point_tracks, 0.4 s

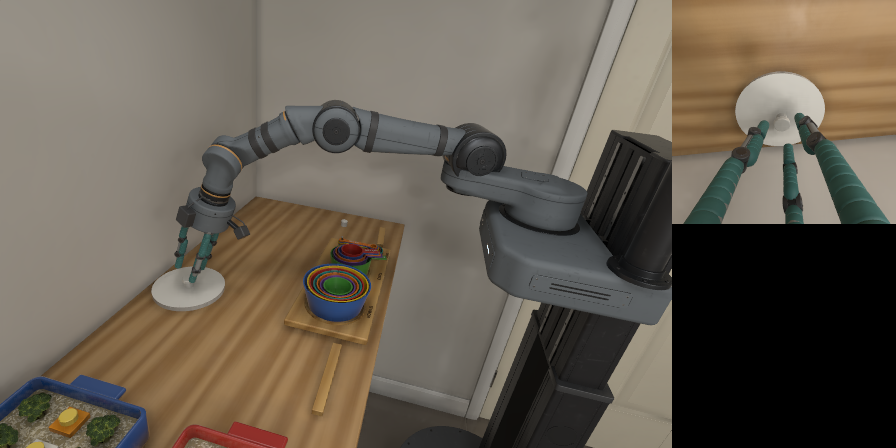R -344 105 933, -40 81 43, 38 57 -73, 47. Base. Camera 608, 9 -89 -45
0: (203.4, 226.4, 0.880)
1: (189.3, 257.8, 0.957)
2: (192.3, 276.3, 0.908)
base: (0.000, 0.000, 0.000)

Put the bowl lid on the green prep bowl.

0: (201.9, 230.5, 0.889)
1: (188.1, 261.3, 0.966)
2: (190.9, 279.8, 0.917)
